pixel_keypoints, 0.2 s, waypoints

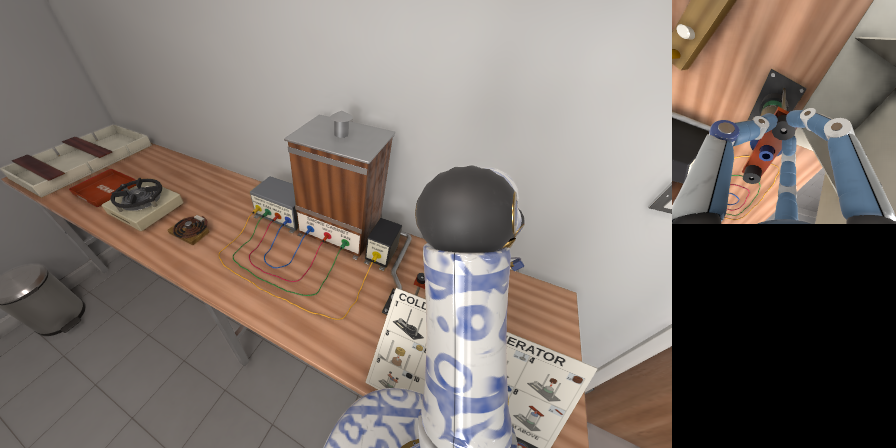R 326 176 730, 0 72 69, -50 60 -63, 20, tips 0 -17 146, 16 3 145, -12 15 146. Base. Camera 1609, 0 -73 -69

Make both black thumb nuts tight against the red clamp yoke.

R640557499625595493623606505t500503498i496499498m504497498 B500500500
